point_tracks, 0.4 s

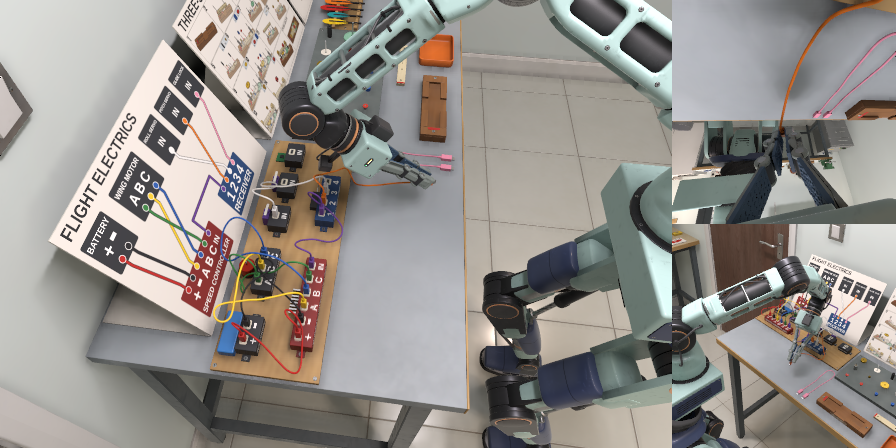R 159 -88 895, 76 30 57, -20 -73 65, 7. Base. Camera 764, -1 -57 -82
0: (374.6, 150.5, 0.826)
1: (422.7, 180.5, 0.887)
2: (418.2, 170.8, 0.904)
base: (0.000, 0.000, 0.000)

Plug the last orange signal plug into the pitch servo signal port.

0: (363.5, 127.0, 0.776)
1: (404.7, 166.0, 0.850)
2: (399.4, 160.1, 0.864)
